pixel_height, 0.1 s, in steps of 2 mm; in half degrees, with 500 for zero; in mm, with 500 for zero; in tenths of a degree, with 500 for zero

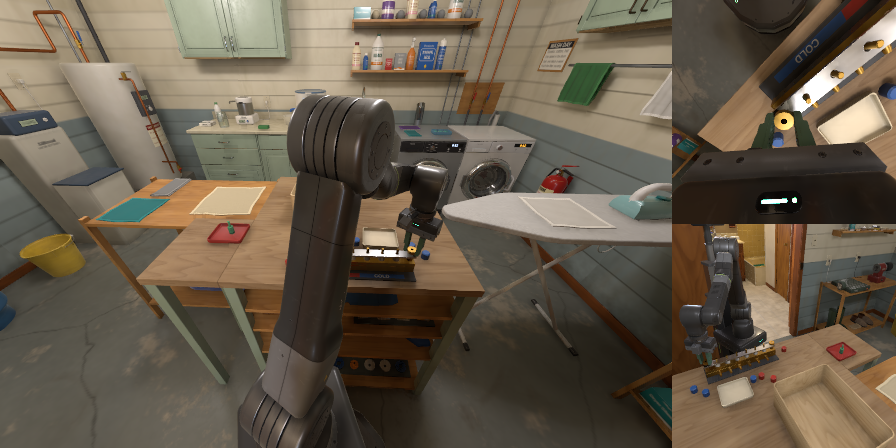R 234 465 514, 0 100 0, -77 0 64, 27. Base. Camera 1415, 0 58 81, 100 0 0

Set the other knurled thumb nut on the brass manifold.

R411248475500559500473 B500500500
